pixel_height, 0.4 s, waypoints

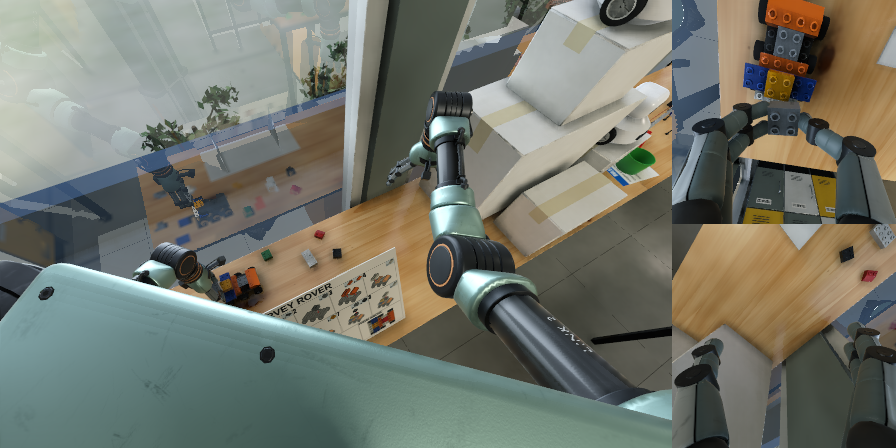R 222 594 458, 0 100 0, -97 0 24, 126, tips 0 -75 146, 12 74 147, -12 74 147. L -369 814 230, -1 100 1, 59 1 -81, 25, tips 0 21 145, 12 -21 146, -12 -21 146. Base. Camera 928, 0 87 49, 100 0 0

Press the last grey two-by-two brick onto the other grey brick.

R416183334500500500500 L235274112501520501485t500473487i500523491m500522492 B500500500
